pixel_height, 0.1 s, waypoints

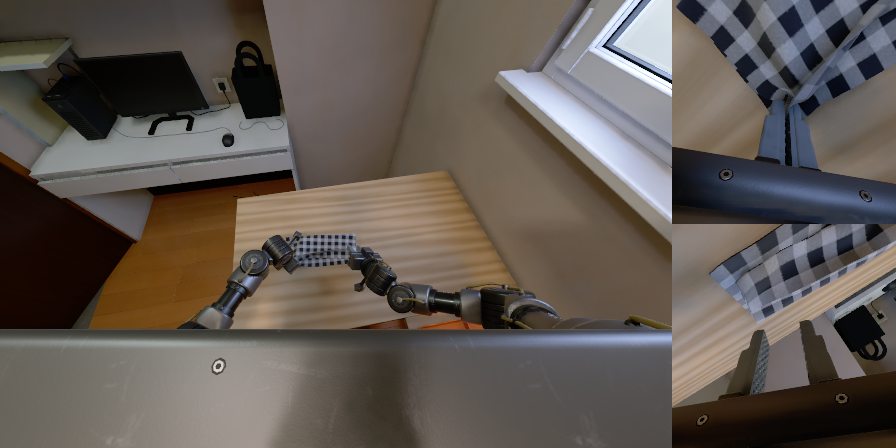R 70 774 371, -31 57 76, -93 -35 -12, 30. L -183 821 333, -4 98 21, 70 17 -69, 2. Base. Head 0 58. Camera 844, 0 85 53, 100 0 0

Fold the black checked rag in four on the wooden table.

R354247084491504503506 L288262023500500500516 B500500500 E497500
